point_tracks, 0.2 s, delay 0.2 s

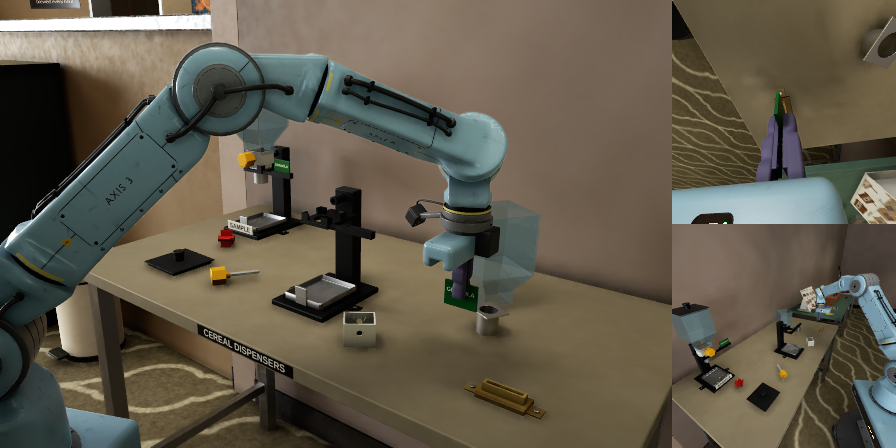R 175 89 827, 0 95 31, 62 -25 74, 2. Base. Camera 1202, 0 -95 -31
0: (466.3, 204.4, 0.790)
1: (457.0, 289.7, 0.819)
2: (464.4, 284.5, 0.835)
base: (0.000, 0.000, 0.000)

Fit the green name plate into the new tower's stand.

0: (422.0, 158.5, 0.845)
1: (414.5, 239.7, 0.876)
2: (421.6, 236.1, 0.890)
